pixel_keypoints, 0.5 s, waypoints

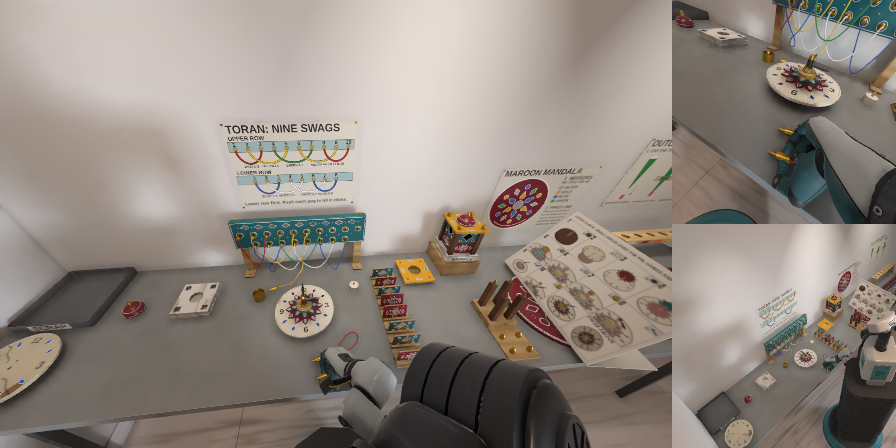R -35 435 635, -39 82 43, -29 -55 79, 2, tips 18 34 105, 19 58 107, 6 43 73, -10 40 64, -22 39 58. Base. Head -45 35. Camera 717, 0 -82 -58

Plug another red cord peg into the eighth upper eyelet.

R504684489488725493487718483t500502500i501497498m500500494r500500495l501500497
